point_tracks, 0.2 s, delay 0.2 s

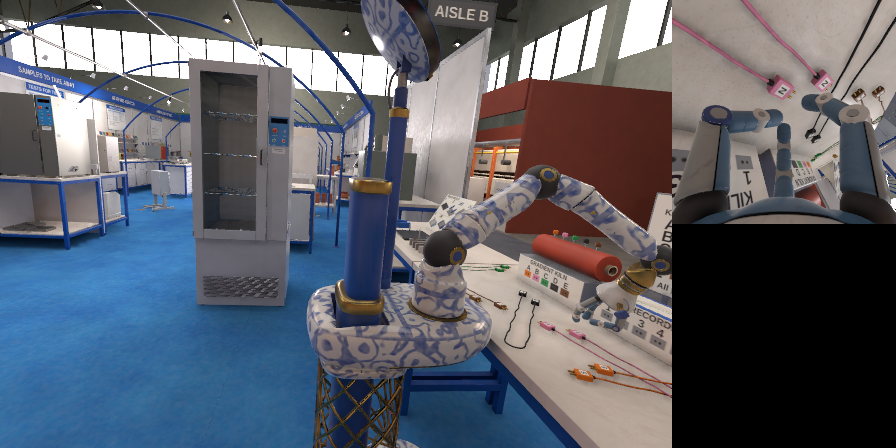R 739 284 931, -25 77 58, -41 -63 66, 27, tips 0 -10 132, 27 15 146, -20 11 146. Base. Camera 1325, 6 -98 -20
0: (618.2, 293.3, 0.861)
1: (594.1, 326.3, 0.916)
2: (579.2, 313.0, 0.947)
3: (0.000, -0.010, 0.132)
4: (0.027, 0.015, 0.146)
5: (-0.020, 0.011, 0.146)
base: (0.000, 0.000, 0.000)

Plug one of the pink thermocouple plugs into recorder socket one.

0: (614.9, 307.6, 0.865)
1: (591.5, 339.6, 0.919)
2: (576.7, 326.0, 0.950)
4: (0.027, 0.016, 0.146)
5: (-0.020, 0.012, 0.147)
